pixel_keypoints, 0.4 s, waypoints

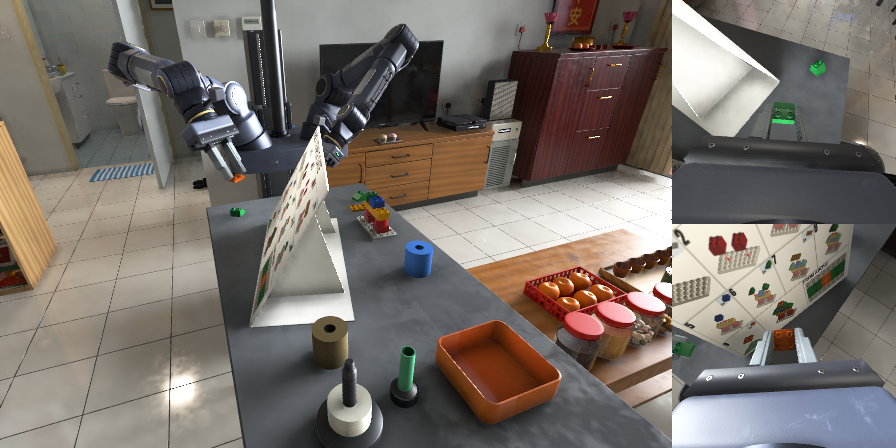R -229 -117 835, 49 86 14, -50 41 -76, 31. L -93 -132 1075, -62 78 -8, -57 -38 73, 31. Base. Camera 483, -2 -88 -47

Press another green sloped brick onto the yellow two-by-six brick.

R369349500400419486394423514 L505371483484423450495425467
